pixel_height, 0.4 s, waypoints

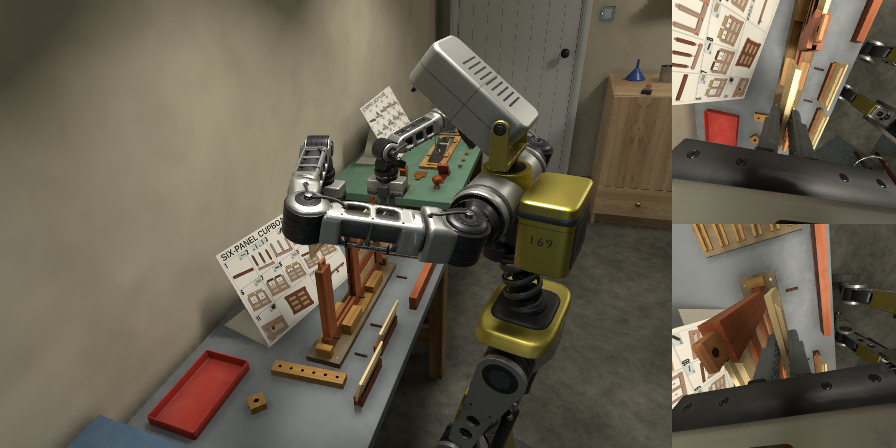R 99 695 1319, 1 100 2, 92 0 -39, 12. L -82 595 1104, -3 100 5, 92 5 -39, 12. Base. Camera 947, -4 48 88, 100 9 0

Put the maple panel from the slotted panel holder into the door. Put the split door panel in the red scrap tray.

R361204345500500500488 L280270263510500525488 B500500500
